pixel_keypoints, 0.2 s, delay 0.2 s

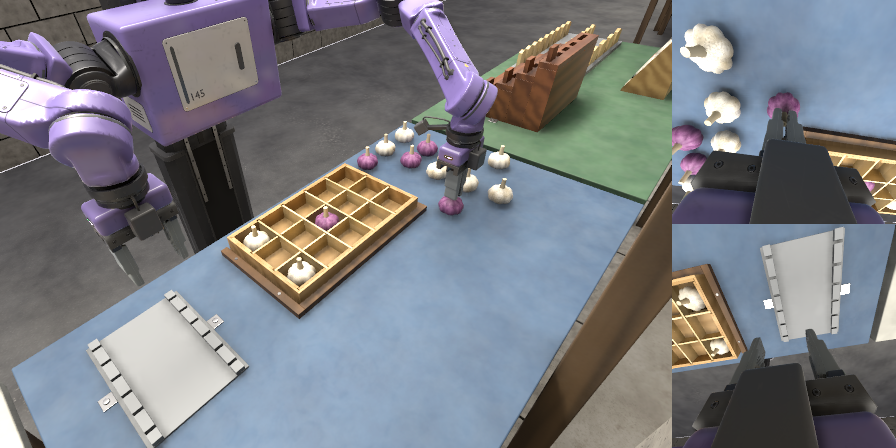R -261 54 579, 5 75 66, -69 50 -52, 60. L 255 -71 859, 5 75 66, -69 50 -52, 9. Base. Camera 582, -5 -75 -66

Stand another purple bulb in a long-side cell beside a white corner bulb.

R289456500346532500296577500 L626364484613443487619436484 B500500500
